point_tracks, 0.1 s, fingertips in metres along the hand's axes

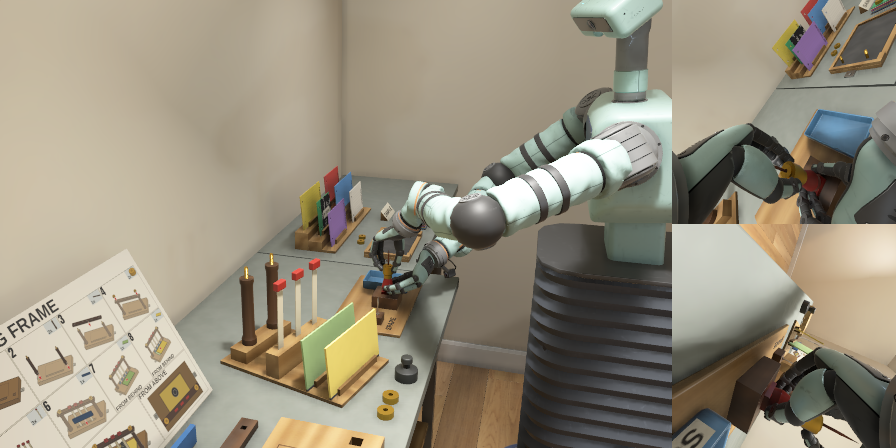R 126 147 1521, -88 40 24, -11 33 -94, 19, tips 10 20 106, 16 51 105, 3 52 108. L 118 96 1509, 1 94 34, 81 19 -55, 16, tips 11 -23 104, 17 -52 105, 5 -52 105. Base. Camera 695, 0 -94 -33
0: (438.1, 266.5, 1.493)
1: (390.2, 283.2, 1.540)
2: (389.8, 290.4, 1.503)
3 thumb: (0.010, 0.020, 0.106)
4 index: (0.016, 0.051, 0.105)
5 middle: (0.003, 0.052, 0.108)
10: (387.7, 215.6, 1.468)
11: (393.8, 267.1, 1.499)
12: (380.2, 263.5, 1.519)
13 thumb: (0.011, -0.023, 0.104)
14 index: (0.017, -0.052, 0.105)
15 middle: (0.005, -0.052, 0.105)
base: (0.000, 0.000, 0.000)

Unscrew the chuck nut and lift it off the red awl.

0: (437.6, 267.5, 1.494)
1: (389.9, 285.8, 1.535)
2: (389.6, 290.2, 1.512)
3 thumb: (0.012, 0.044, 0.099)
4 index: (0.017, 0.039, 0.101)
5 middle: (0.004, 0.040, 0.102)
10: (388.0, 215.9, 1.469)
11: (391.4, 265.8, 1.508)
12: (382.0, 265.2, 1.511)
13 thumb: (0.013, -0.040, 0.099)
14 index: (0.017, -0.041, 0.102)
15 middle: (0.005, -0.044, 0.102)
